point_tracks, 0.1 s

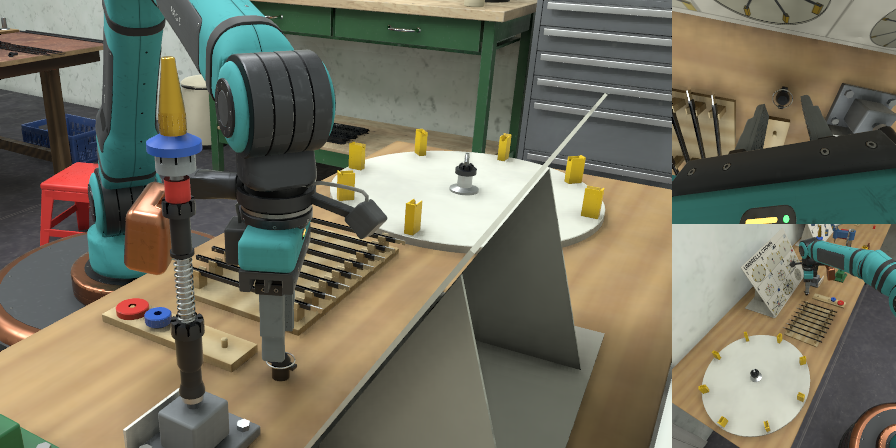R -55 104 671, -2 92 40, -10 39 -91, 43. Camera 403, 2 -92 -39
0: (275.9, 216.6, 0.623)
1: (283.0, 314.9, 0.700)
2: (271.5, 350.2, 0.642)

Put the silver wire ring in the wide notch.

0: (278.3, 215.4, 0.625)
1: (285.1, 313.6, 0.701)
2: (273.8, 348.7, 0.644)
